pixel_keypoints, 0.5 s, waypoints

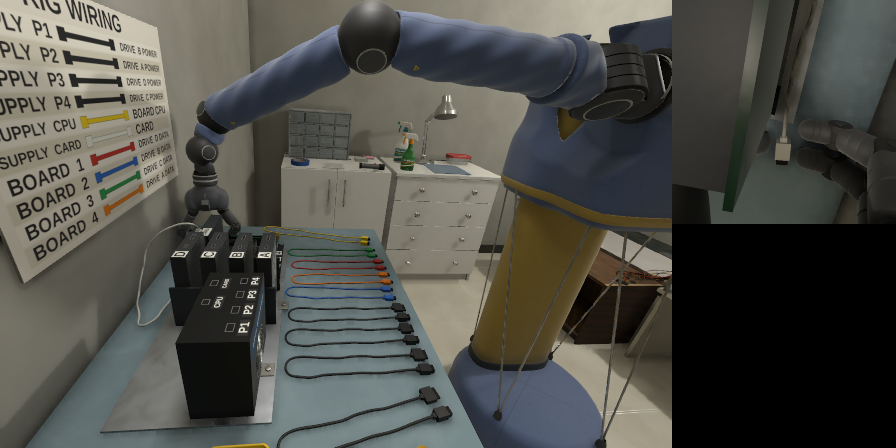R -354 60 856, -6 93 36, -96 4 -26, 26, tips 0 -25 159, 15 23 160, -15 23 159. Base. Camera 1231, 7 -91 -41

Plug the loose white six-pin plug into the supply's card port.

R372471501382530499369530502t500505500i500493500m500494501 B500500500
